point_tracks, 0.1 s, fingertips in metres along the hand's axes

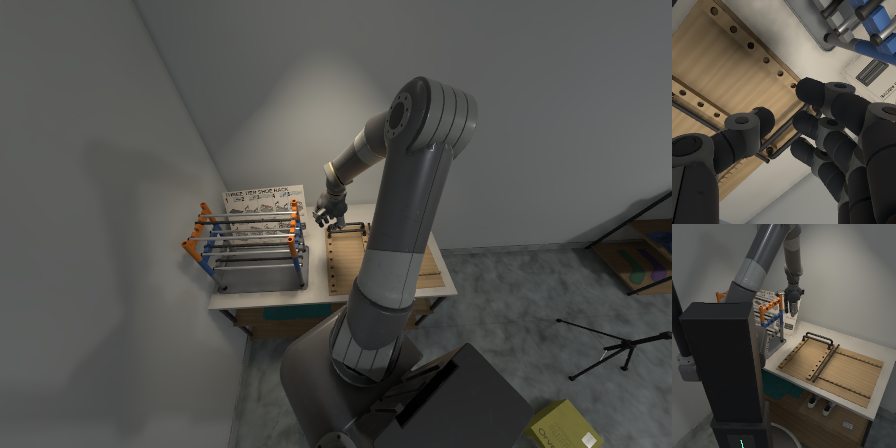R -25 -6 932, -12 55 83, -72 -62 31, 15, tips 0 -20 176, 30 18 178, 0 18 178, -30 18 178. Base. Head -35 50. Camera 1059, 0 -64 -77
0: (332.1, 203.8, 0.832)
1: (332.0, 224.3, 0.926)
2: (326.0, 219.0, 0.937)
3 thumb: (0.000, -0.020, 0.176)
4 index: (0.030, 0.018, 0.178)
5 middle: (0.000, 0.018, 0.178)
6 ring: (-0.030, 0.018, 0.178)
base: (0.000, 0.000, 0.000)
head: (-0.608, 0.878)

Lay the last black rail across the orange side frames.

0: (342.6, 209.1, 0.867)
1: (340.9, 227.8, 0.962)
2: (334.4, 223.2, 0.970)
3 thumb: (0.000, -0.021, 0.176)
4 index: (0.030, 0.019, 0.178)
6 ring: (-0.030, 0.019, 0.178)
